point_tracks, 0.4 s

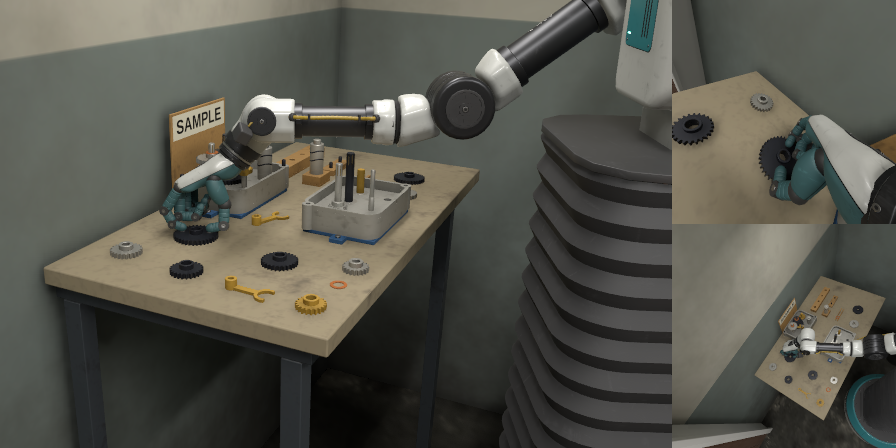R -229 17 1200, -5 99 12, -100 -5 4, 18, tips 17 24 107, 17 70 107, 6 43 74, -10 40 66, -22 39 60. Base. Camera 1261, 4 -93 -36
0: (197.4, 160.6, 1.185)
1: (207.0, 234.2, 1.199)
2: (184.1, 233.0, 1.200)
3: (0.017, 0.024, 0.107)
4: (0.017, 0.070, 0.107)
5: (0.006, 0.043, 0.074)
6: (-0.010, 0.040, 0.066)
7: (-0.022, 0.039, 0.060)
base: (0.000, 0.000, 0.000)

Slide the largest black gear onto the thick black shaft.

0: (197.2, 161.1, 1.186)
1: (204.2, 234.6, 1.199)
2: (186.5, 233.7, 1.201)
3: (0.017, 0.029, 0.107)
4: (0.017, 0.062, 0.107)
5: (0.006, 0.043, 0.075)
7: (-0.021, 0.039, 0.060)
